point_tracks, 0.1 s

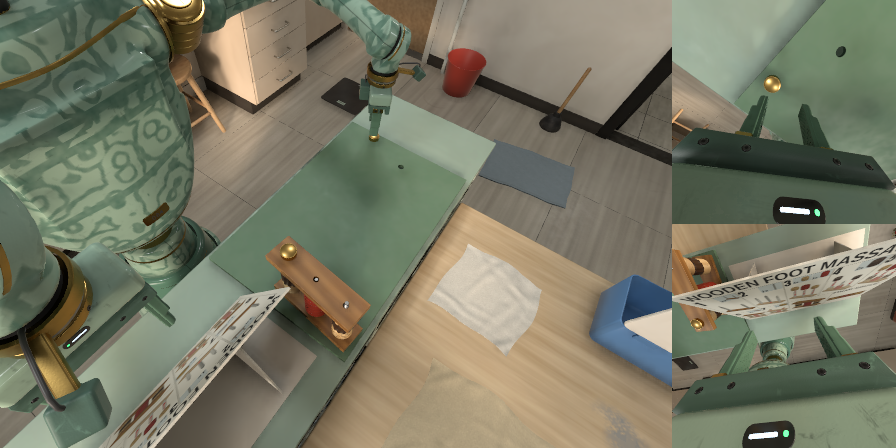R -206 125 339, -4 55 84, -58 67 -47, 80. L 95 -252 871, -5 56 83, -5 83 -56, 44. Base. Camera 1552, 4 -55 -84
0: (43.0, 310.0, 0.238)
1: (165.4, 310.8, 0.362)
2: (77.0, 397.7, 0.315)
10: (380.3, 79.7, 0.772)
11: (372.9, 131.3, 0.853)
12: (372.7, 114.4, 0.889)
base: (0.000, 0.000, 0.000)

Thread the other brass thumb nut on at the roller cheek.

0: (42.7, 310.8, 0.238)
1: (165.3, 311.4, 0.362)
2: (76.8, 398.4, 0.315)
10: (383.1, 77.1, 0.788)
11: (377.1, 128.1, 0.870)
12: (373.9, 111.5, 0.905)
